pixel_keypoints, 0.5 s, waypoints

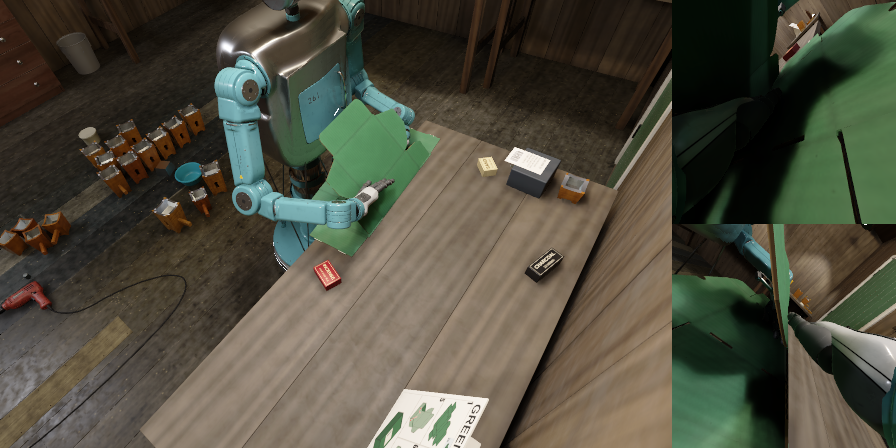R 113 -47 1267, 30 36 88, 57 -81 14, 28, tips 54 105 73, 26 141 100, 5 153 102. L 207 -161 1436, 4 83 56, 16 -56 81, 31, tips 56 -104 74, 27 -145 96, 4 -155 99. Base. Camera 1804, -9 -61 -79

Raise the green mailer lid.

R554466453557498458567475457t506497501i501503496m500500500 L558386503557428501556436510i500508508m500513514
